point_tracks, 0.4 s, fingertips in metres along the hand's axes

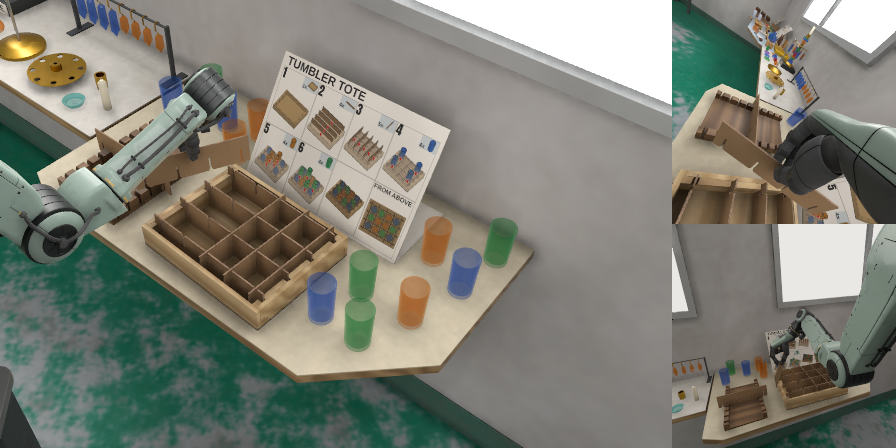R -292 -148 1498, -3 66 75, -43 -69 58, 0, tips 19 47 148, 30 65 150, 8 64 150, -13 52 67. Base. Camera 1160, 3 -70 -72
0: (182.3, 103.1, 1.407)
1: (191.5, 152.5, 1.492)
2: (188.3, 146.2, 1.504)
3 thumb: (0.019, 0.047, 0.148)
4 index: (0.030, 0.065, 0.150)
5 middle: (0.008, 0.064, 0.150)
6 ring: (-0.013, 0.052, 0.067)
base: (0.000, 0.000, 0.000)

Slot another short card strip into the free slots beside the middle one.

0: (200.0, 116.8, 1.384)
1: (208.9, 165.5, 1.470)
2: (203.0, 160.0, 1.479)
3 thumb: (0.020, 0.057, 0.145)
4 index: (0.029, 0.060, 0.148)
5 middle: (0.007, 0.059, 0.146)
